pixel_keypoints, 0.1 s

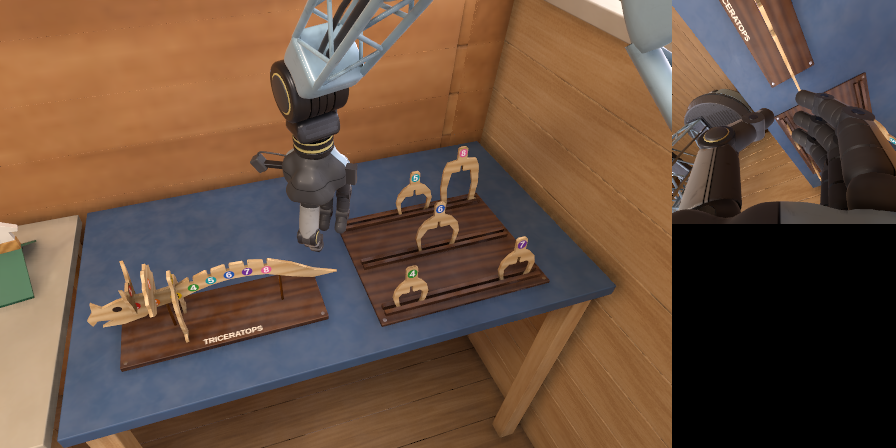R -28 10 815, 3 70 71, 24 -70 67, 26, tips 0 -26 176, 30 23 178, 0 23 178, -30 24 178. Camera 778, -1 -73 -68

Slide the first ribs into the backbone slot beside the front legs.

R512424509512518504514488510t500499500i500500500m500500500r500500500
